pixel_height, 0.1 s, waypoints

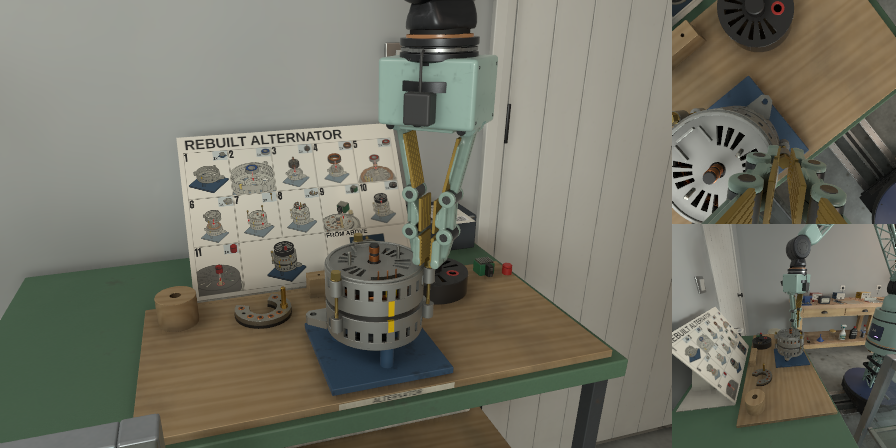R 119 286 656, 0 100 0, 85 0 -53, 11. Camera 470, -1 36 93, 100 2 0

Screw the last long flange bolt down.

R429245184500539500489
